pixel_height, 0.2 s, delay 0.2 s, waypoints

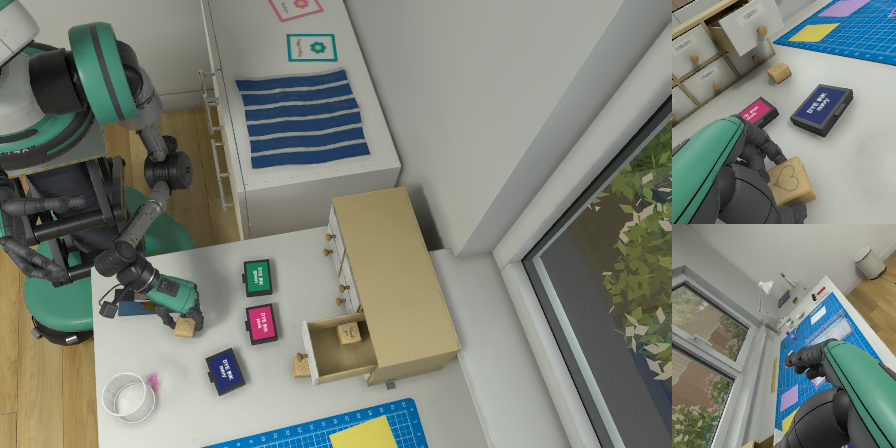R -351 802 397, 99 7 -9, -10 8 -99, 96, tips 15 -12 123, 21 106 124, 4 106 125, -13 107 122, -28 104 102. L -223 1190 380, 10 96 -26, -99 13 11, 23, tips 15 -20 124, 15 -72 125, 6 -43 70, -10 -40 62, -21 -39 56. Camera 1224, 8 88 48, 100 -9 0

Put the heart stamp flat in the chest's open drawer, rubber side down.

R065233422 L201317100492495494486t501486497i501514497m500500496r500500496l500499497
